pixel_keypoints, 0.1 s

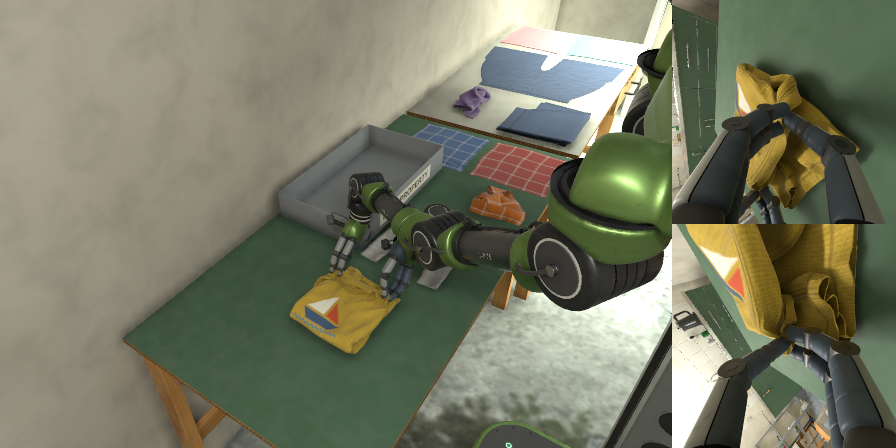R 125 172 1300, -43 90 -7, 61 34 72, 0, tips 0 -3 144, 12 10 145, -12 10 146. L 4 120 1375, -41 91 -4, 25 16 96, 0, tips 0 8 145, 12 -2 147, -12 -3 146. Base. Camera 1004, -4 -78 -62

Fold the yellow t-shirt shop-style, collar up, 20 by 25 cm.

R570535504t500527481i500480490m500476488 L522502507504563507502562507t500471481i500524486m500522487 B500500500
